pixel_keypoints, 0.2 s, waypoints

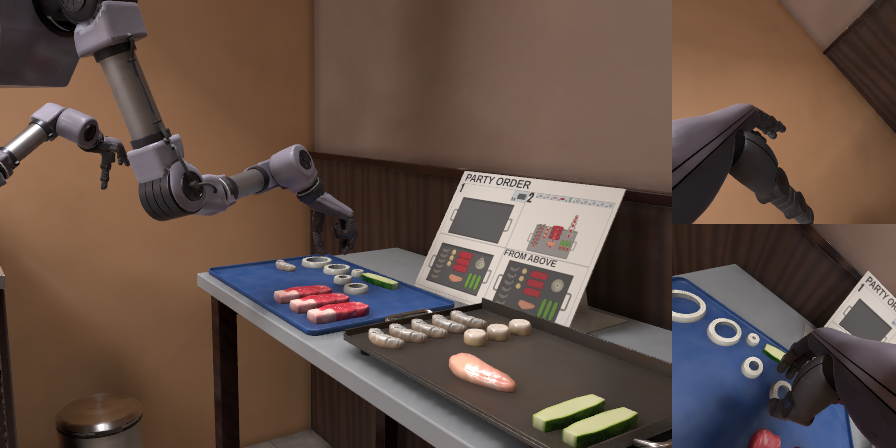R -8 56 1492, 0 99 17, 88 -8 47, 36, tips 15 21 124, 23 73 126, 5 72 126, -11 40 66, -27 38 59. L -596 -137 1768, -8 78 62, -18 60 -78, 96, tips 15 12 123, 26 -105 124, 5 -106 125, -16 -106 122, -40 -102 103. Base. Camera 1261, 0 -98 -17

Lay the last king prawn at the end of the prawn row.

R482453530472530531490527528t500500500i500500500m500500500r500500500l500500500 L273365500269440500288406500
